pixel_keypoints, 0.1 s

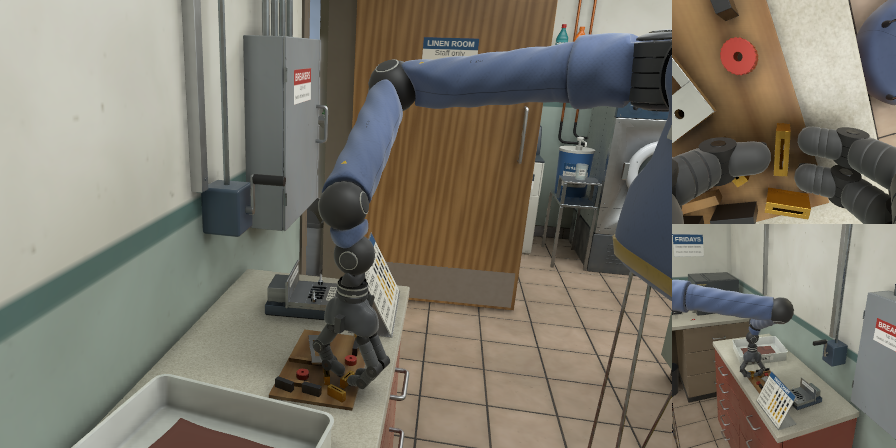R 24 307 1099, -4 95 30, 83 20 -51, 18, tips 0 -22 158, 15 19 160, -15 19 160. Camera 650, 3 -95 -30

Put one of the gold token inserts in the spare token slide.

R514647500504723499518730502t500503500i500498500m500498500
